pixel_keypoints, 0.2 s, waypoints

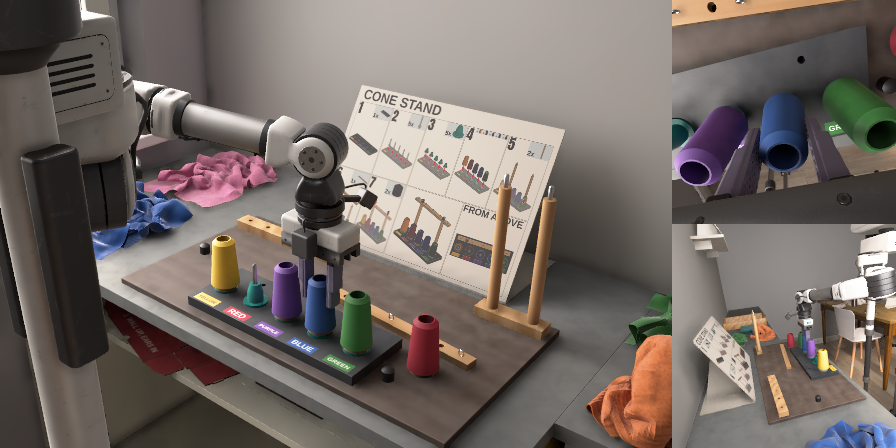R -23 102 1147, -1 90 43, 77 28 -57, 39. Base. Camera 687, 1 -90 -43

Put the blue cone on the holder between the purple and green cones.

R483494501470594500498612502 B500500500
